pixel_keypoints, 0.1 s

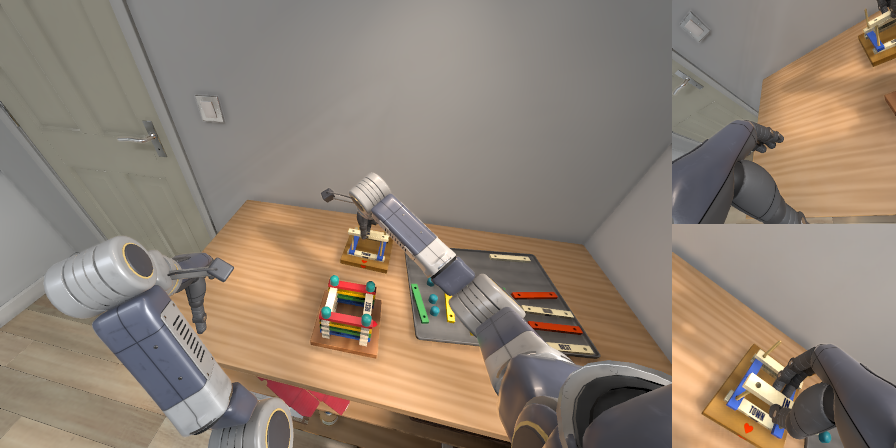R 85 24 761, 0 77 64, 26 -61 75, 13, tips 15 33 124, 24 61 125, 7 60 125, -10 43 56, -22 42 51. L -243 141 491, 0 77 64, 13 63 -76, 96, tips 15 12 123, 21 -106 124, 4 -106 125, -13 -107 122, -28 -104 102. Base. Camera 625, 0 -77 -64

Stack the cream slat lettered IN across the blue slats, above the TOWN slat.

R531461501527515507529508495t502520494i499493498m499490496r500500500l500500500 L350543500 B500500500
